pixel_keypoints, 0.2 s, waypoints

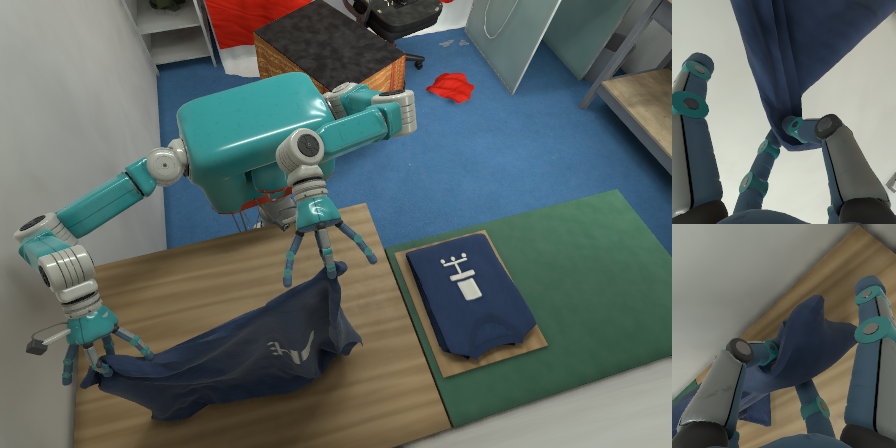R -442 281 738, 19 94 27, -22 -22 95, 2, tips 0 -9 122, 77 0 122, 0 7 125, -75 0 121. L -9 80 653, 26 96 -7, -11 10 99, 0, tips 0 7 121, 76 0 121, 0 -5 125, -76 0 122. Base. Camera 1132, 0 -50 -86

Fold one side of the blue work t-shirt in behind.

R256625526277706535279699527t500530475i499500500m500457450r500500500 L475464523491560533492562534t500472476i500500500m500542450r500500500 B500500500
